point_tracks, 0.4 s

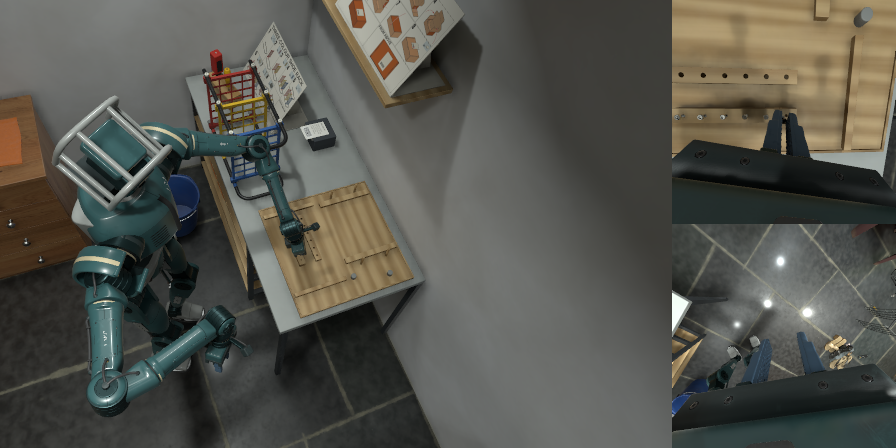R -328 395 1451, -14 70 70, -24 66 -71, 36. L -129 103 1968, 16 44 89, 19 87 -46, 8. Base. Camera 1854, 14 -49 -86
0: (220.2, 337.8, 1.368)
1: (224.8, 352.3, 1.471)
2: (217.0, 369.0, 1.431)
10: (294.8, 236.8, 1.862)
11: (302.4, 252.7, 1.961)
12: (301.3, 246.3, 1.974)
base: (0.000, 0.000, 0.000)

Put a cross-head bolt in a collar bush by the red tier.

0: (220.2, 337.7, 1.368)
1: (224.8, 352.3, 1.471)
2: (217.0, 369.0, 1.431)
10: (301.1, 211.2, 1.854)
11: (306.0, 227.1, 1.958)
12: (304.7, 222.6, 1.967)
